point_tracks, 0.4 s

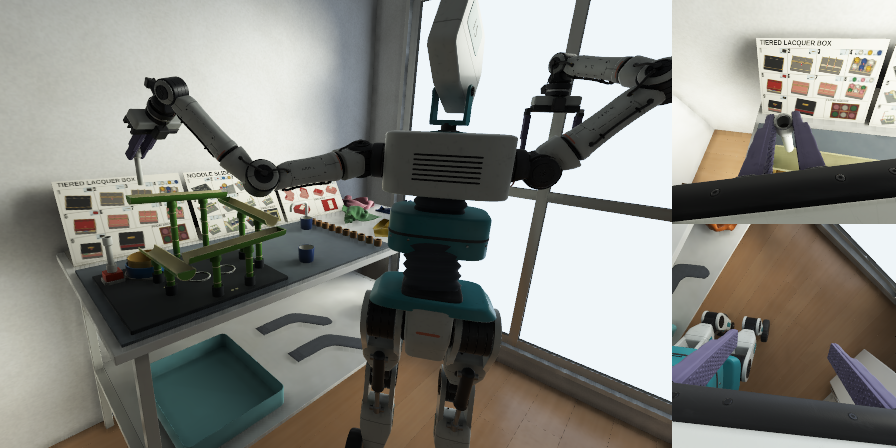R 684 -240 1115, -3 96 28, 97 10 -24, 128. L -579 -203 989, -67 49 56, 51 -24 83, 23. Base. Camera 1285, 3 -96 -28
0: (552.5, 110.7, 1.082)
1: (519.9, 148.2, 1.133)
2: (570.3, 150.6, 1.098)
10: (150.2, 126.0, 0.922)
11: (142.0, 152.3, 1.007)
12: (127.4, 153.4, 0.971)
base: (0.000, 0.000, 0.000)

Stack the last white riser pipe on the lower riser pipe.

0: (552.6, 110.7, 1.082)
1: (520.0, 148.2, 1.133)
2: (570.4, 150.6, 1.098)
10: (122.0, 138.9, 0.874)
11: (111.2, 165.7, 0.949)
12: (103.0, 166.5, 0.931)
